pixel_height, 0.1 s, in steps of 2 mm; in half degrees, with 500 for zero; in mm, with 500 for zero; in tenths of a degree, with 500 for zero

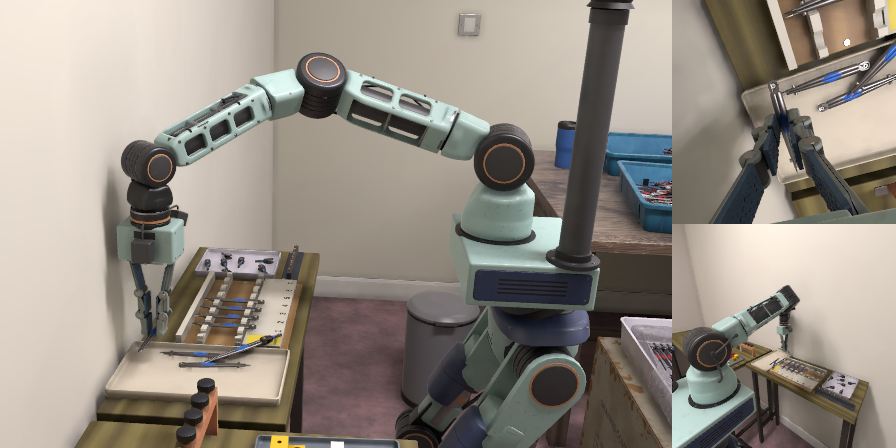R -290 595 1166, -1 100 0, 99 1 -12, 13. Base. Camera 1471, 1 33 94, 100 -4 0

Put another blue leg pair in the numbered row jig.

R173305443499533499495 B500500500
